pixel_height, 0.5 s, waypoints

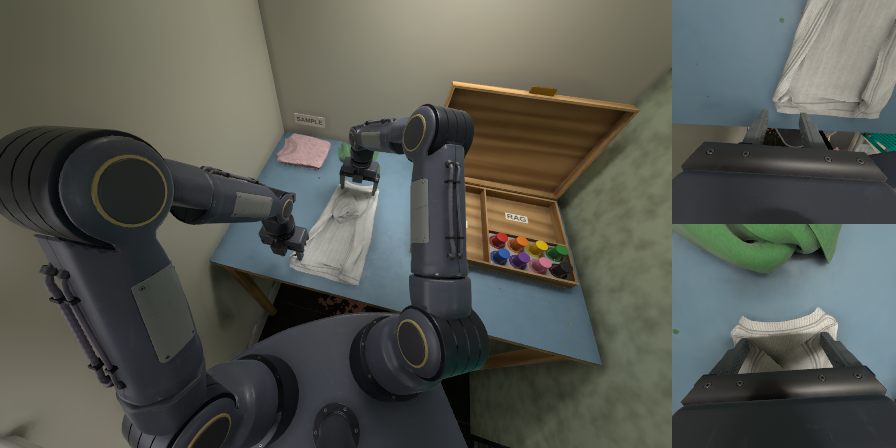R 79 690 597, 0 100 0, 96 0 -27, 103. L -125 637 313, 4 100 -1, 96 -4 -26, 44. Base. Head -15 57. Camera 706, 0 84 54, 100 0 0

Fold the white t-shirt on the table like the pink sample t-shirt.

R357188016 L287251065501500504500 B500500500 E501500
